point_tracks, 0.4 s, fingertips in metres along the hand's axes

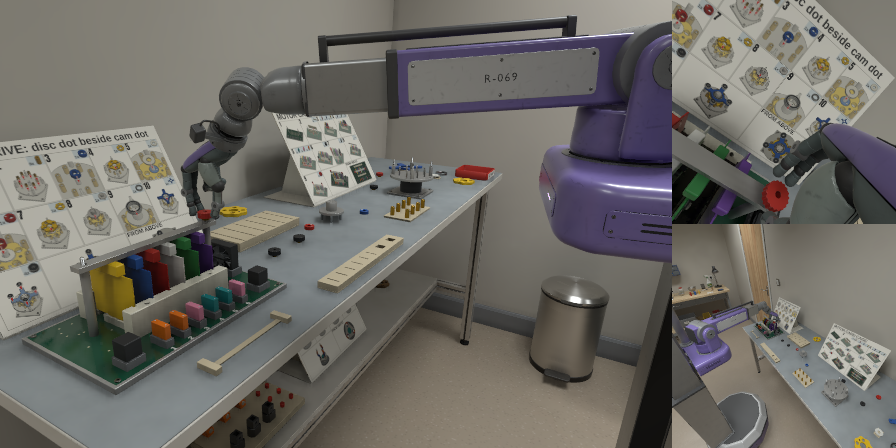R -237 -26 850, 3 96 29, -80 -15 58, 34, tips 15 22 122, 24 72 123, 6 72 123, -8 31 77, -18 32 69. Base. Camera 394, 2 -95 -32
0: (196.5, 141.9, 0.815)
1: (213.9, 210.7, 0.834)
2: (194.5, 206.7, 0.865)
3 thumb: (0.015, 0.022, 0.122)
4 index: (0.024, 0.072, 0.123)
5 middle: (0.006, 0.072, 0.123)
6 ring: (-0.008, 0.031, 0.077)
7 little: (-0.018, 0.032, 0.069)
base: (0.000, 0.000, 0.000)

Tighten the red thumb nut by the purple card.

0: (195.2, 141.8, 0.810)
1: (219.4, 206.7, 0.855)
2: (188.3, 209.9, 0.843)
6 ring: (-0.009, 0.032, 0.078)
7 little: (-0.018, 0.032, 0.070)
